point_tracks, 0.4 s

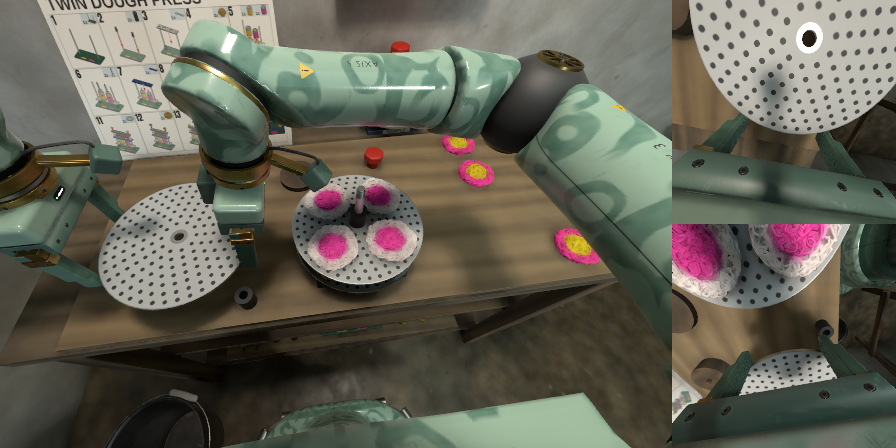R -124 8 385, -17 56 81, 13 83 -55, 93. L -324 29 369, -2 56 83, 14 82 -55, 94. Base. Head -7 56. Camera 429, 0 -56 -83
0: (239.7, 168.1, 0.288)
1: (251.6, 198.3, 0.416)
2: (248.1, 263.2, 0.354)
10: (21.4, 186.0, 0.269)
11: (88.6, 282.2, 0.337)
12: (116.9, 211.6, 0.400)
base: (0.000, 0.000, 0.000)
head: (-0.121, 0.981)

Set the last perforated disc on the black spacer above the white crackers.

0: (314.3, 120.0, 0.253)
1: (300.3, 169.8, 0.380)
2: (305.9, 235.9, 0.317)
10: (77.9, 138.0, 0.234)
11: (143.4, 255.7, 0.303)
12: (164.7, 182.9, 0.365)
